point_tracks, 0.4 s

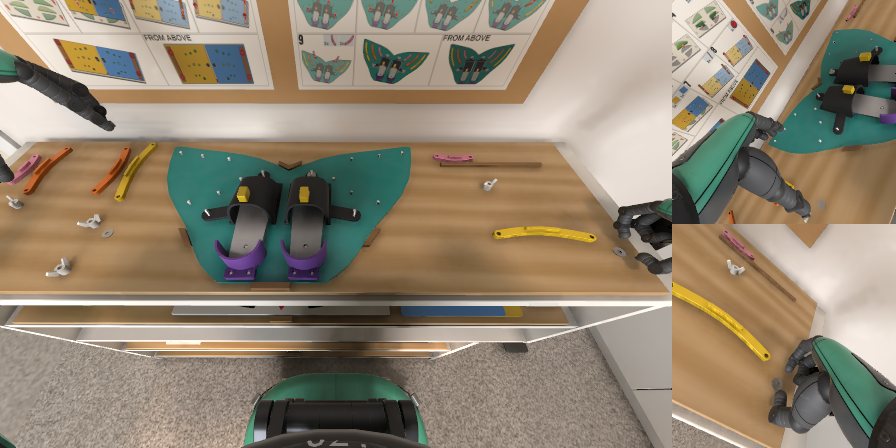R 484 41 407, -1 58 82, 0 -82 58, 16, tips 17 25 106, 17 69 108, 7 43 74, -10 40 66, -21 39 59. L -348 -99 306, 0 57 82, -53 70 -48, 96, tips 15 12 123, 21 -106 124, 4 -106 125, -13 -107 122, -28 -104 102. Base. Head 0 43. Camera 385, 0 -57 -82
0: (720.4, 200.7, 0.309)
1: (635.0, 257.6, 0.397)
2: (620.1, 238.8, 0.418)
3: (0.017, 0.025, 0.106)
4: (0.017, 0.069, 0.108)
5: (0.007, 0.043, 0.074)
6: (-0.010, 0.040, 0.066)
7: (-0.021, 0.039, 0.059)
10: (-78.4, 24.4, 0.207)
11: (-0.6, 171.1, 0.278)
12: (101.0, 120.2, 0.334)
13: (0.015, 0.012, 0.123)
14: (0.021, -0.106, 0.124)
15: (0.004, -0.106, 0.125)
16: (-0.013, -0.107, 0.122)
17: (-0.028, -0.104, 0.102)
base: (0.000, 0.000, 0.000)
head: (0.000, 0.748)

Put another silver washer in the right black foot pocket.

0: (713.5, 205.0, 0.315)
1: (630.9, 260.1, 0.403)
2: (616.4, 241.4, 0.423)
10: (-79.2, 24.3, 0.207)
11: (-1.1, 171.2, 0.278)
12: (100.6, 120.2, 0.334)
head: (0.000, 0.746)
